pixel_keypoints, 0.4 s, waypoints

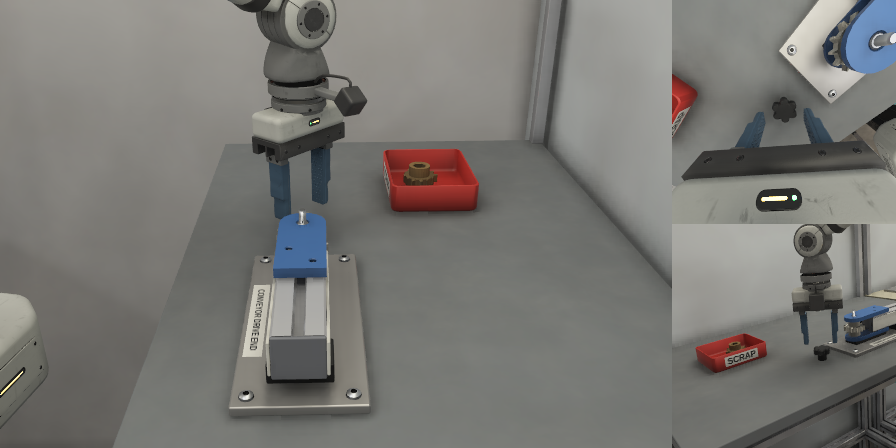R -42 -28 850, 1 90 43, -66 33 -68, 56. Camera 397, -1 -90 -43

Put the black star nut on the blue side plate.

R462367518485488516444518518
